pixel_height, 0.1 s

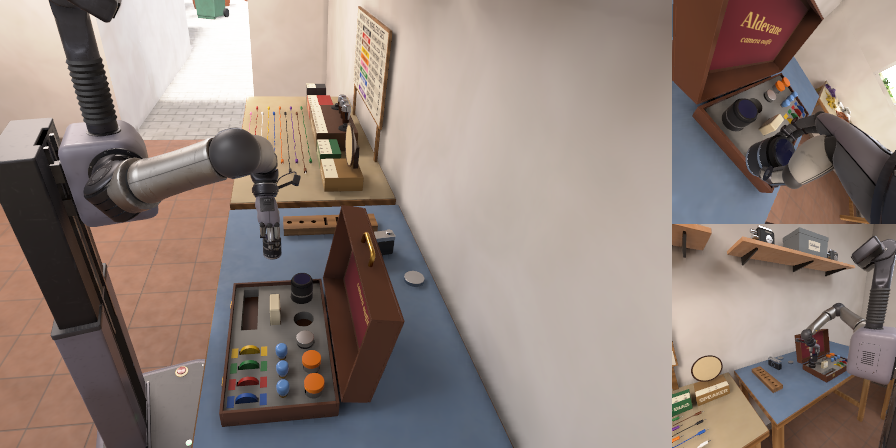R -134 638 866, -3 100 -3, 20 -2 -98, 40, tips 12 11 104, 20 63 105, 6 64 105, -8 36 47. Base. Camera 803, 2 56 83, 100 -4 0

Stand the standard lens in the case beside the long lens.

R282251177496482498486t501521496i499489498m500489497r500500500 B500500500
